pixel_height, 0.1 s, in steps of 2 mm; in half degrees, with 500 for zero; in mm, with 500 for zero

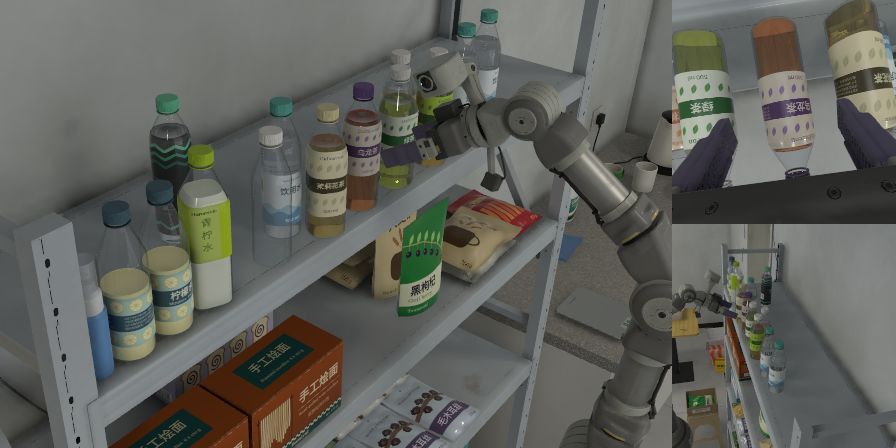R 129 623 1259, -74 50 46, -53 0 -85, 94. Camera 2520, 1 52 85, 100 -3 0

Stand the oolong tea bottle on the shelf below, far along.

R381147940496506494495
